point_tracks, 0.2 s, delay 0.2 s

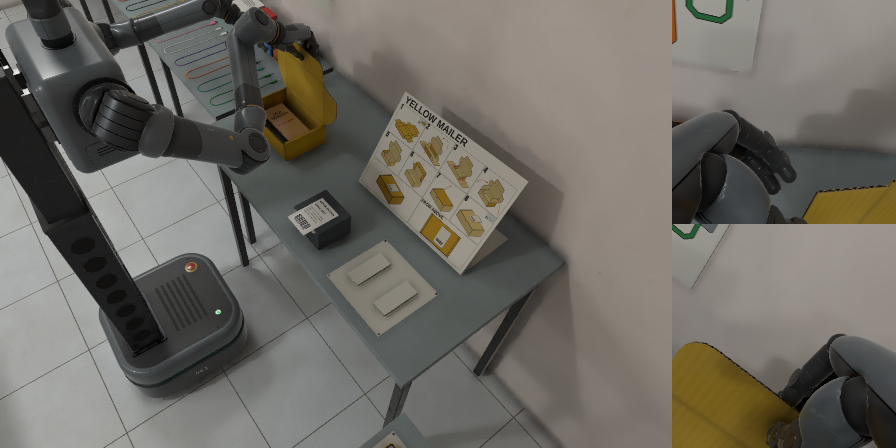R -95 -497 1477, 24 45 86, 77 -63 12, 0, tips 17 38 122, 24 52 125, 6 53 124, -13 53 121. L -213 -581 1636, 49 86 17, -72 50 -49, 31, tips 17 -23 123, 26 -70 125, 6 -70 124, -15 -70 121. Base. Camera 1125, 1 -61 -79
0: (289.9, 20.8, 1.374)
1: (300.1, 55.4, 1.476)
2: (305.4, 51.3, 1.478)
3: (0.017, 0.038, 0.122)
4: (0.024, 0.052, 0.125)
5: (0.006, 0.053, 0.124)
6: (-0.013, 0.053, 0.121)
10: (250.5, 9.7, 1.616)
11: (263.4, 46.5, 1.623)
12: (275.5, 41.4, 1.648)
13: (0.017, -0.023, 0.123)
14: (0.026, -0.070, 0.125)
15: (0.006, -0.070, 0.124)
16: (-0.015, -0.070, 0.121)
base: (0.000, 0.000, 0.000)

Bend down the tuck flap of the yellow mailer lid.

0: (275.8, 33.6, 1.375)
1: (296.4, 59.3, 1.479)
2: (300.9, 53.9, 1.476)
3: (0.020, 0.058, 0.114)
4: (0.023, 0.040, 0.119)
5: (0.006, 0.048, 0.121)
6: (-0.013, 0.049, 0.120)
10: (250.5, 9.7, 1.616)
11: (263.4, 46.5, 1.624)
12: (275.5, 41.4, 1.648)
14: (0.026, -0.070, 0.124)
